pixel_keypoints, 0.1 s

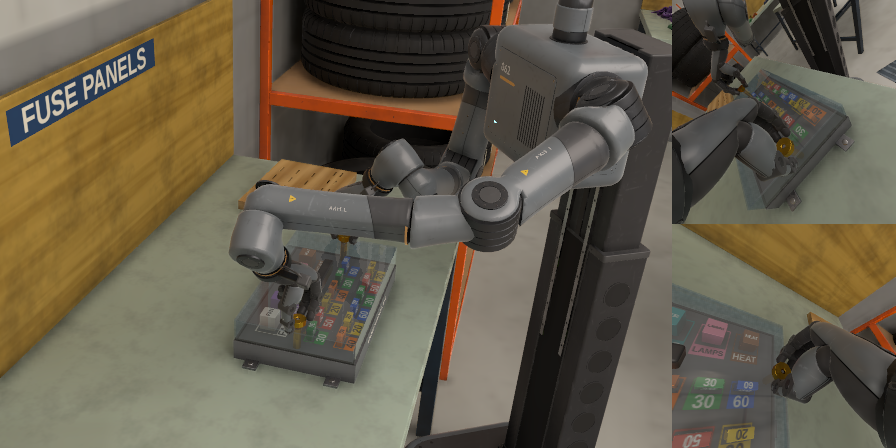R 17 22 1630, -6 89 45, -77 -33 54, 23, tips 16 25 124, 25 65 124, 6 64 124, -14 43 56. L -65 164 1344, -6 89 46, -51 37 -77, 35, tips 16 -21 123, 26 -72 124, 6 -73 125, -13 -40 64. Base. Camera 872, 5 -88 -46

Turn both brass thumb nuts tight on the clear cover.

R511437501516521500499508503t501501500i500503500m500502500r500499500 L464549501454648502469629499t500500500i500500500m500501500r500500502 B500500500
